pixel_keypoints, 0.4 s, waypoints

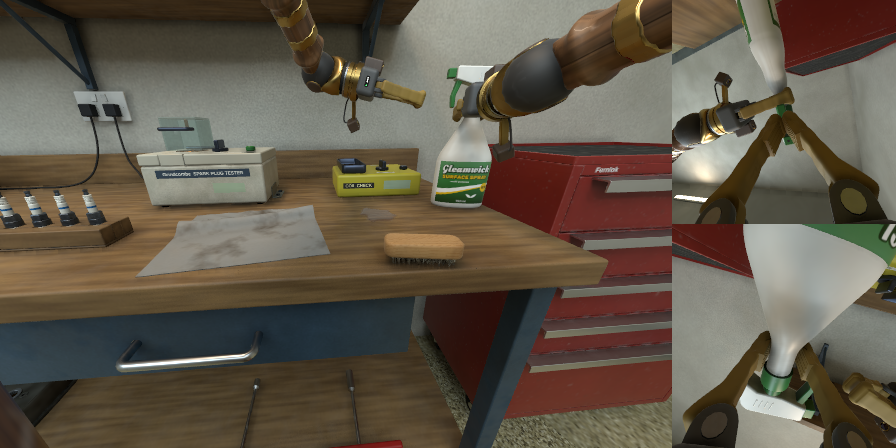R 271 -225 468, 16 -27 95, -99 -5 16, 27. L 165 -253 471, 96 28 -4, 14 -37 92, 0. Camera 1021, -1 -93 -37

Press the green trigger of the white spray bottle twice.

R662317502651337498613339506 L531292495587317498590314486
